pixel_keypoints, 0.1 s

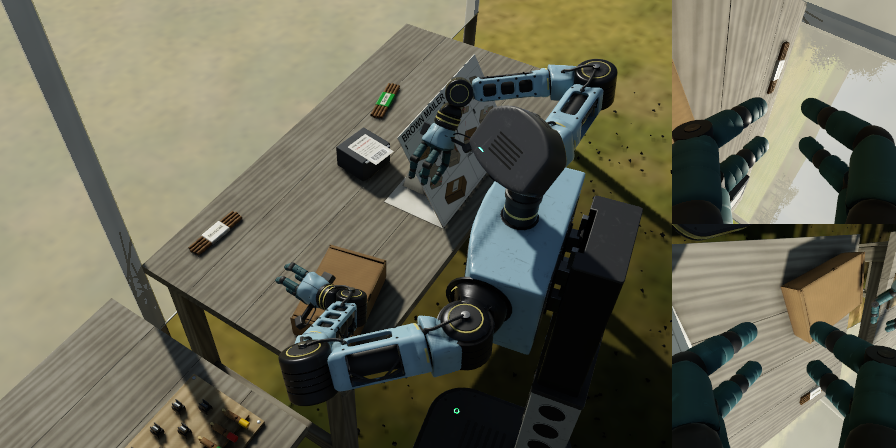R 218 -118 1773, -34 89 32, -56 8 -82, 40, tips 18 -28 131, 19 28 131, -19 28 131, -19 -27 131. L -108 130 1681, -64 -22 74, -54 -55 -63, 25, tips 19 21 131, 19 -21 131, -19 -21 131, -19 21 131. Base. Camera 1495, -6 -66 -75

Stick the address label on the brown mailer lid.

R605361500593427502580428498t500501500i500500500m500500500r500500500 L488611504458561502467581505t500500500i500500500m500500500r500500500 B500500500
